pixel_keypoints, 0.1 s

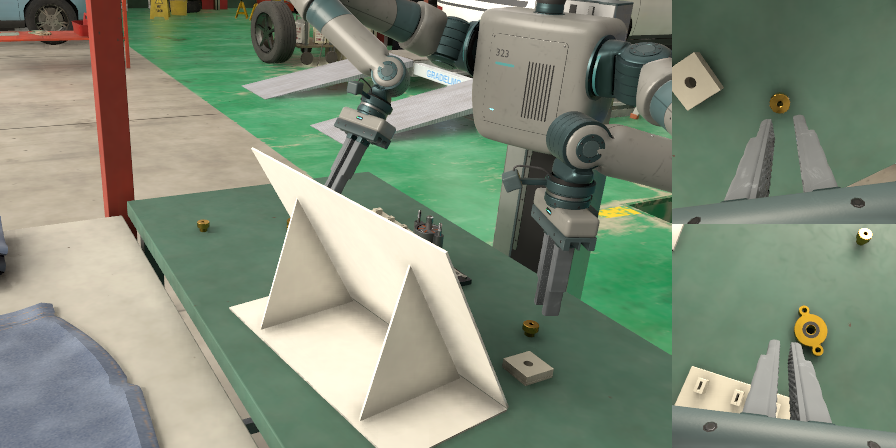R -6 -73 1413, -46 89 2, -61 -33 72, 11. L 327 121 1062, -5 92 39, -9 -39 91, 22. Camera 564, 5 -92 -39

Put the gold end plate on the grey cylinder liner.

R508382537487457527477451525 L722509500
